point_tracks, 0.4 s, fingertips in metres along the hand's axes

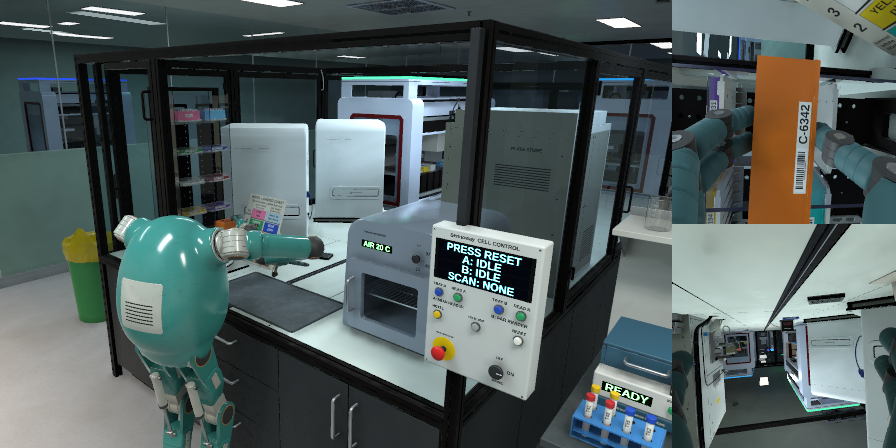R -206 179 2362, 48 15 86, -85 -16 50, 126, tips 0 -80 143, 12 79 144, -12 79 144. L -518 6 2539, -49 -13 86, 7 98 20, 38, tips 0 27 145, 12 -28 147, -12 -29 146. Base. Camera 938, 1 -96 -26
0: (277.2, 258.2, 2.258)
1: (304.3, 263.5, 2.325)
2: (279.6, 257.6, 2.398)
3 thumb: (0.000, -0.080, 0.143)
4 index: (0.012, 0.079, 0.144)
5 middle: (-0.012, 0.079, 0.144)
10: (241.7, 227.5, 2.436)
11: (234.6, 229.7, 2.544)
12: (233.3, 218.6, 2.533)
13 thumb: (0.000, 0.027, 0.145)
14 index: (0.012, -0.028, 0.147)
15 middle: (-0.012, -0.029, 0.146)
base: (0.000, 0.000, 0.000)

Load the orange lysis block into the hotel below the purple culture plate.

5 middle: (-0.012, 0.079, 0.143)
10: (240.1, 228.5, 2.444)
11: (233.0, 229.2, 2.552)
12: (232.0, 220.9, 2.543)
13 thumb: (0.000, 0.009, 0.139)
14 index: (0.012, -0.011, 0.143)
15 middle: (-0.012, -0.013, 0.142)
